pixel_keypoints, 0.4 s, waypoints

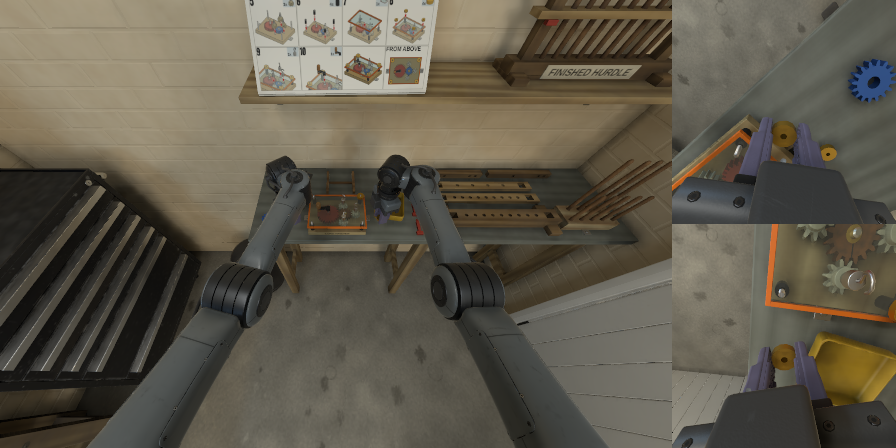R 155 -25 775, 0 56 83, -32 -79 53, 24. L -146 -24 778, 0 56 83, -62 -65 44, 26. Base. Head 0 56. Camera 708, 0 -56 -83

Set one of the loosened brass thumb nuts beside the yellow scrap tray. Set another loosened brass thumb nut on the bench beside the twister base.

R549465547541502546545492536 L452467551458492544459505546 B500500500
